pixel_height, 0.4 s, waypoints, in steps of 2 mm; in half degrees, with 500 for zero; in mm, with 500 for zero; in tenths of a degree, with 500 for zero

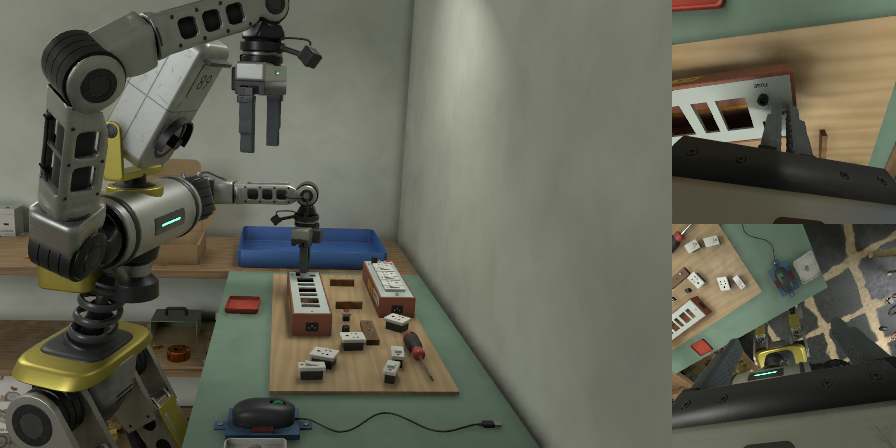R -115 99 1026, 0 100 0, -22 0 -98, 110. L -64 509 1721, 0 100 0, 25 0 97, 7. Base. Camera 1390, 1 22 98, 100 -5 0

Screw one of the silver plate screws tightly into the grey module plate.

R260140646 L303267441500611500493 B500500500
